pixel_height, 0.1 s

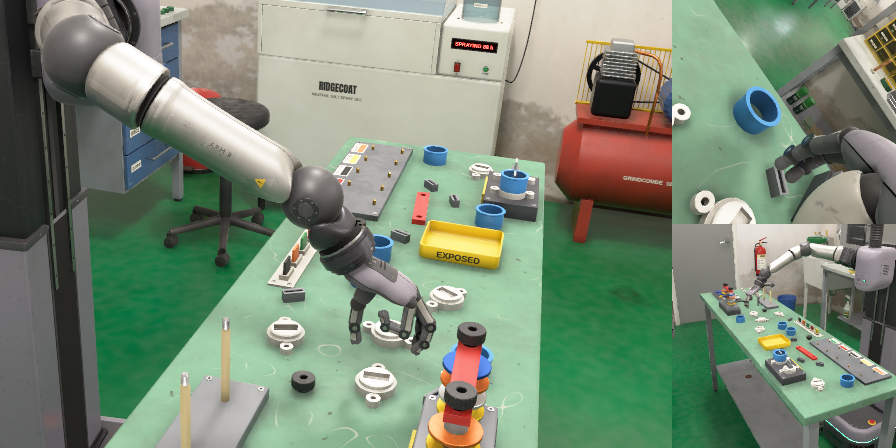R 93 510 834, 0 100 0, 99 0 -11, 58, tips 13 4 105, 20 75 105, 5 75 105, -8 34 55. Base. Camera 576, 3 40 92, 100 -6 0

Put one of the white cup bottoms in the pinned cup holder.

R381351050500502500502t500499500i500500500m500500500r500500500
